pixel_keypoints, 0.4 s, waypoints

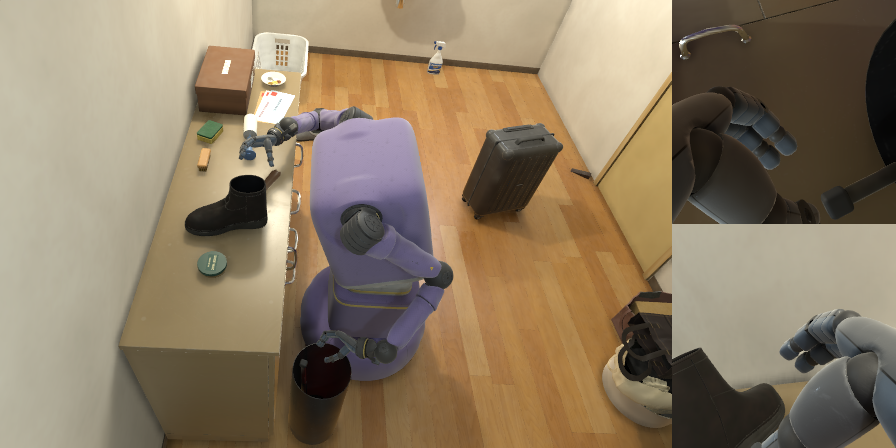R -265 -218 1578, -8 91 -40, -90 -24 -37, 83, tips 17 -11 104, 26 92 107, 7 92 107. L -35 405 1501, -86 50 8, 39 77 -51, 40, tips 17 -12 106, 26 -68 106, 7 -68 106. Camera 1985, 11 -66 -75

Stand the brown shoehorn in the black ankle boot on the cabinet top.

R426357498 L523645466495687464486657468t500501500i500499500m500499500
